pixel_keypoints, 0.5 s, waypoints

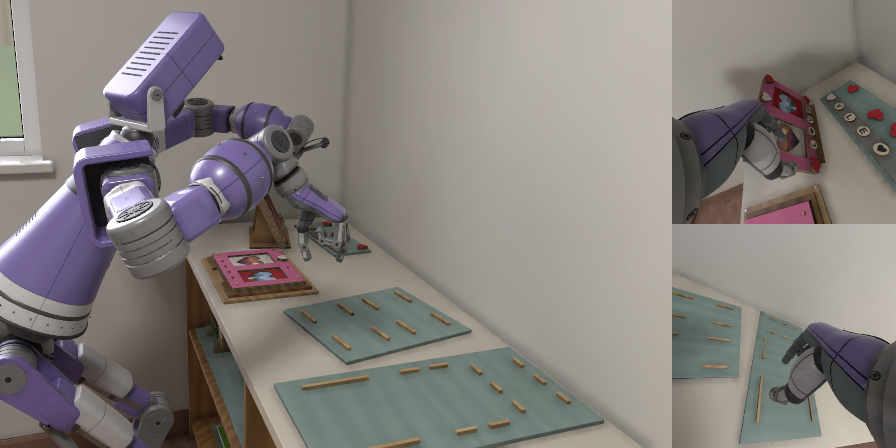R -23 56 1234, -4 96 29, 100 4 1, 27, tips 15 18 125, 15 76 126, 6 43 74, -10 40 66. L -144 -94 1957, -4 96 29, 47 27 -84, 23, tips 15 -20 124, 15 -73 125, 6 -44 74, -10 -41 66. Base. Camera 661, 4 -96 -29

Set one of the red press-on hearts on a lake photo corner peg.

R488449501472542501500544501t500500500i500500500m499500500 L451390500453454498446448502t500501500i500500500m500500500r500500499 B491552462
